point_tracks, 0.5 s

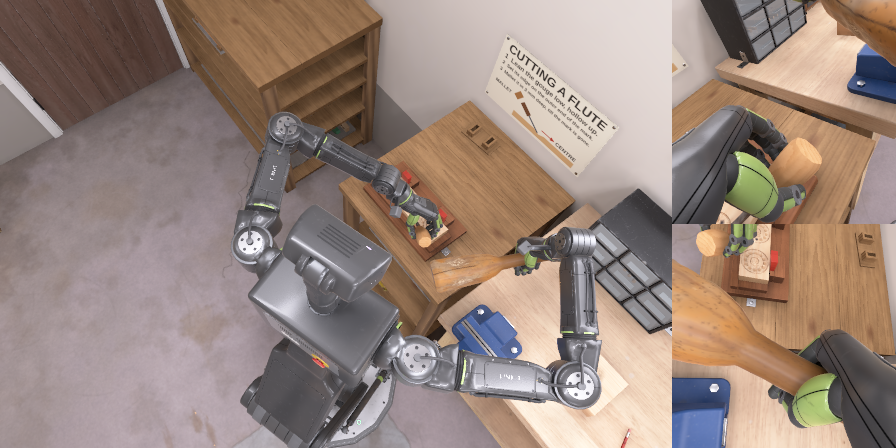R 475 122 1256, -7 76 65, -14 -65 75, 0, tips 14 51 118, 21 45 123, 3 45 123, -12 47 122, -27 47 109. L 252 31 1405, 7 73 68, -100 3 7, 32, tips 16 -22 124, 20 -70 125, 5 -68 125, -12 -63 121, -27 -66 109. Base. Camera 2278, -2 -42 -91
0: (534.4, 235.7, 1.178)
1: (520.6, 273.0, 1.248)
2: (517.3, 267.5, 1.263)
3: (0.014, 0.051, 0.118)
4: (0.021, 0.045, 0.123)
5: (0.003, 0.045, 0.123)
6: (-0.012, 0.047, 0.122)
7: (-0.027, 0.047, 0.109)
10: (424.3, 202.3, 1.323)
11: (413.1, 234.1, 1.407)
12: (431.3, 233.5, 1.403)
13: (0.016, -0.022, 0.124)
14: (0.020, -0.070, 0.125)
15: (0.005, -0.068, 0.125)
16: (-0.012, -0.063, 0.121)
17: (-0.027, -0.066, 0.109)
base: (0.000, 0.000, 0.000)

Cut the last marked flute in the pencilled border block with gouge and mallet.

0: (535.4, 235.3, 1.177)
1: (520.6, 272.7, 1.247)
2: (517.2, 267.1, 1.262)
3: (0.023, 0.082, 0.097)
4: (0.017, 0.019, 0.106)
5: (0.005, 0.036, 0.117)
7: (-0.027, 0.047, 0.108)
10: (424.6, 202.3, 1.319)
11: (416.0, 234.1, 1.402)
12: (429.0, 233.6, 1.399)
13: (0.018, -0.059, 0.110)
14: (0.020, -0.048, 0.118)
15: (0.005, -0.058, 0.122)
16: (-0.012, -0.060, 0.120)
17: (-0.028, -0.066, 0.109)
